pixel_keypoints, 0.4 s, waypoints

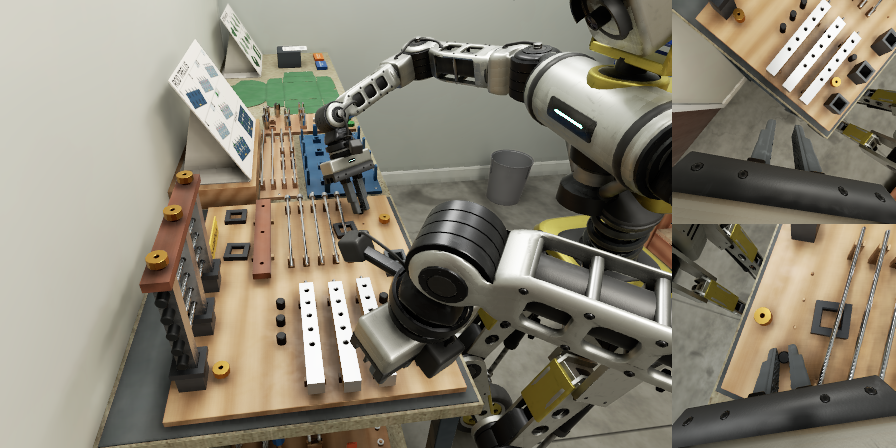R 56 -39 993, 31 94 16, -80 35 -49, 14. L 61 153 478, -13 63 76, 83 -35 43, 24. Base. Camera 1419, -1 -82 -57

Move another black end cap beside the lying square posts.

R504377452524454450517459456 L585628501
